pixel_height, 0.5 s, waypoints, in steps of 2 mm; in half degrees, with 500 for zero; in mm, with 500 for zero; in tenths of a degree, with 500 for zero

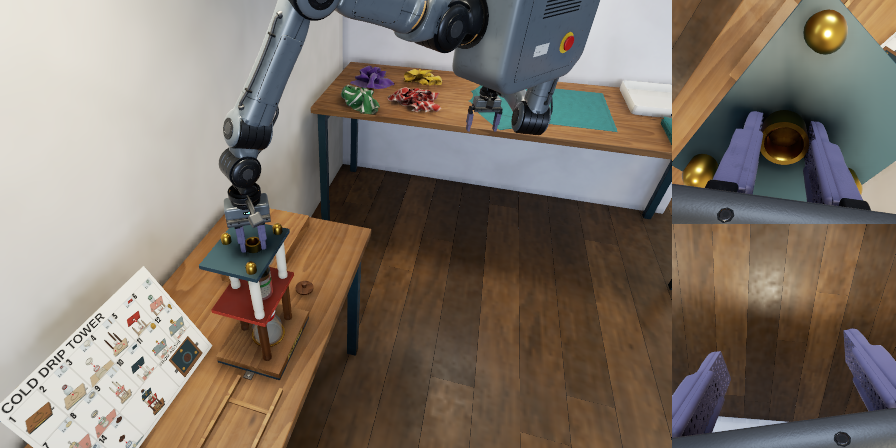R 572 792 1609, 0 100 0, -100 0 1, 94. L -201 675 778, 0 100 0, -98 0 -22, 36. Base. Camera 1763, -1 62 78, 100 1 0

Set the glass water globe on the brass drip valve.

R481126485 L252241547500500500514 B500500500
